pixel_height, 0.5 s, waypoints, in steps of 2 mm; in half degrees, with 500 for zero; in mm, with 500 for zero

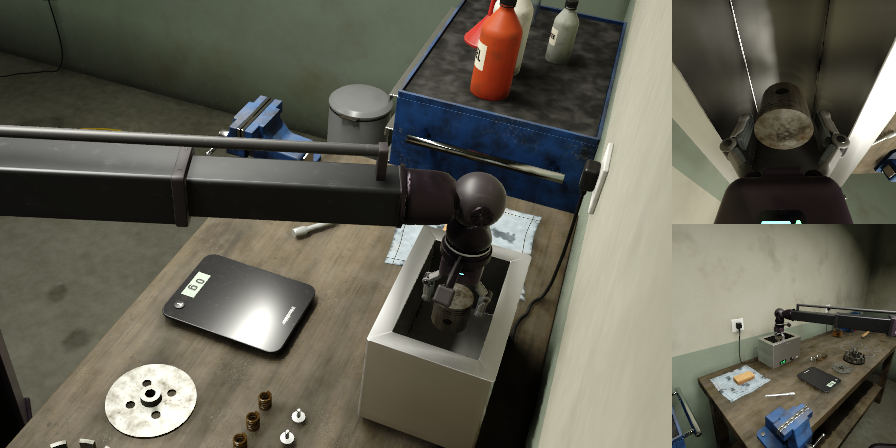R 215 770 764, -1 100 0, -93 -1 37, 66. Camera 1807, 4 63 77, 100 -6 0

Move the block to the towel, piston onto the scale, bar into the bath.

R460266557500500500479
